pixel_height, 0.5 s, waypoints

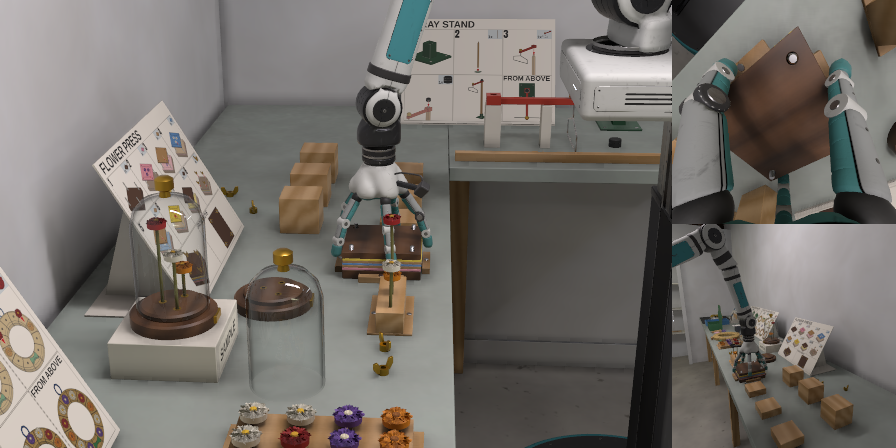R 68 680 1719, 0 100 0, -100 0 10, 158, tips 0 -89 147, 85 -28 149, 53 72 147, -53 72 147, -86 -28 146. Base. Camera 730, -1 35 94, 100 1 0

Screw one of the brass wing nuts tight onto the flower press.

R377223081500500500487t500510500i491503498m494492500r506492500l510504500
